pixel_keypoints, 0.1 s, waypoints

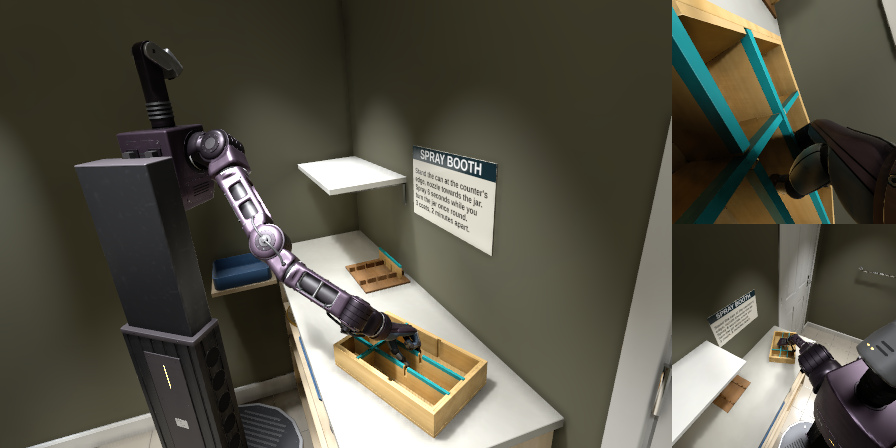R 179 328 886, 42 91 2, 71 -35 61, 17, tips 12 25 105, 20 54 105, 5 54 105, -8 34 53, -18 33 47. Base. Camera 1510, -9 -94 -34

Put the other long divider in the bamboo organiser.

R551629496567703493578687499t500501500i501500500m500500500r500500504l501500501 B500500500
